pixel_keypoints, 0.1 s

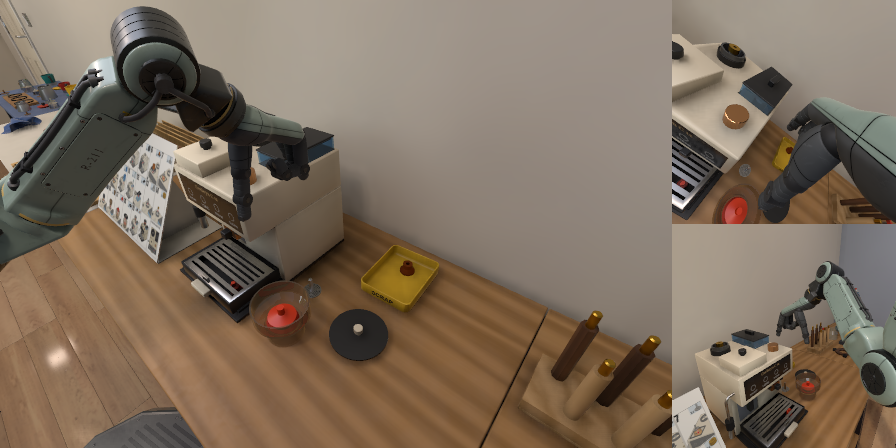R -100 -57 556, 7 77 63, 61 -53 59, 80, tips 19 -11 148, 19 124 149, 8 53 89, -13 48 79. Camera 1309, -6 -80 -60

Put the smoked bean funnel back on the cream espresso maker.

R423397501413521494458472501t500499500i500500500m500500500r500501500
